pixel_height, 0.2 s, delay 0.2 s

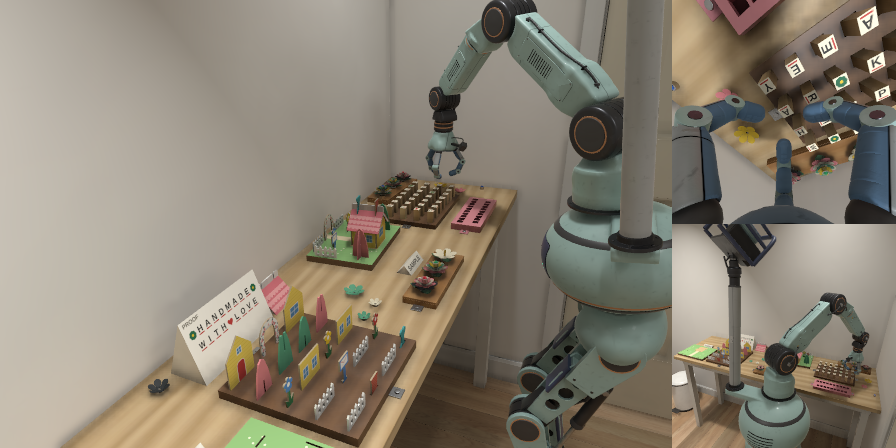R 319 535 1610, 0 100 -1, -100 0 -1, 44, tips 0 -30 133, 26 15 133, -26 15 133. Base. Camera 616, -2 39 92, 100 5 0

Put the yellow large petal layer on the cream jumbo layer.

R440174058501512500499t500500500i500500500m500500500 B500500500
